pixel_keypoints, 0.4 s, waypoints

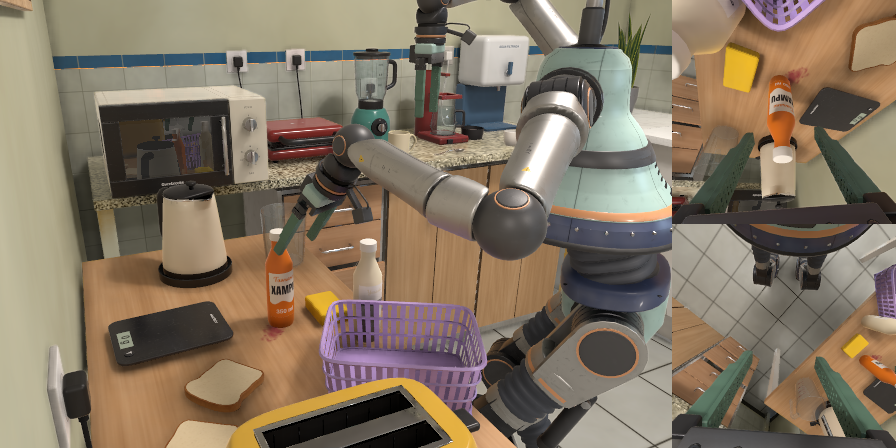R 200 -253 1203, 0 94 34, -48 30 -82, 80. L -71 30 990, -43 66 61, -62 27 -74, 77. Camera 561, 0 -94 -35

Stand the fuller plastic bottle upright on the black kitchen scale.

R592243500 L486463507440541507476518507
